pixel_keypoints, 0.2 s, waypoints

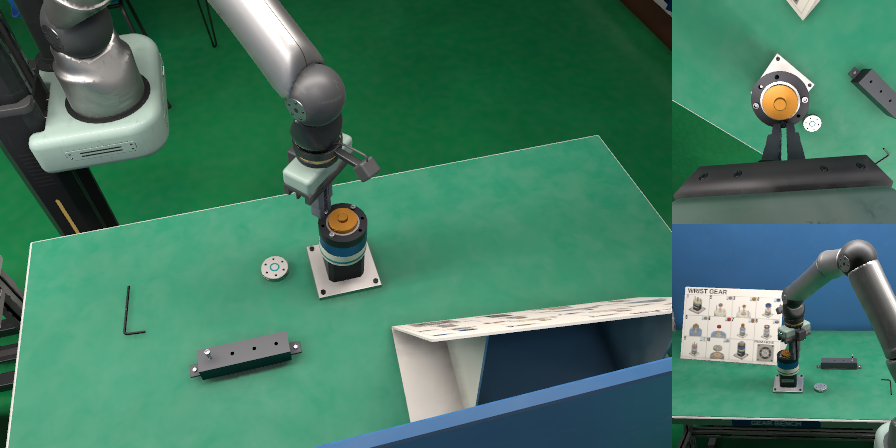R -24 -28 881, 1 61 80, -56 66 -50, 7. Camera 827, -2 -61 -79

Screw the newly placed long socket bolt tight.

R483391500492466496480474505
